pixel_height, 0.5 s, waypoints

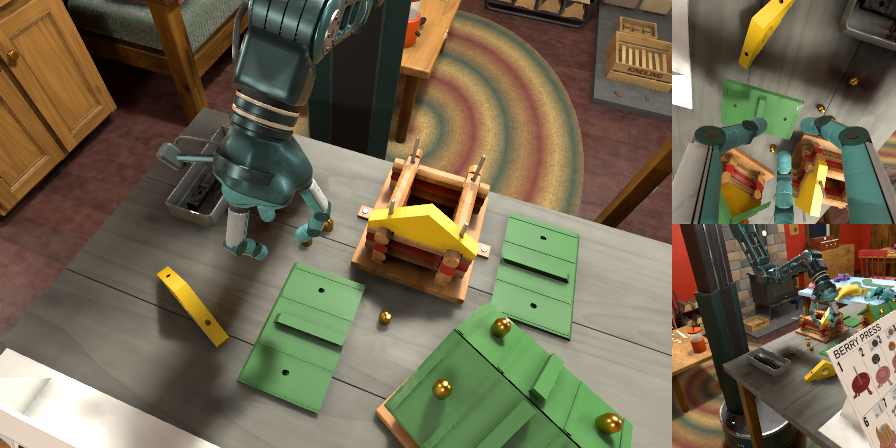R -64 428 285, 3 100 -3, 56 1 83, 46, tips 0 -32 152, 27 16 152, -27 15 152. Base. Camera 590, 2 82 57, 100 -2 0

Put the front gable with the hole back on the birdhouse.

R178275092504522503501t500499500i500500500m500500500 B500500500
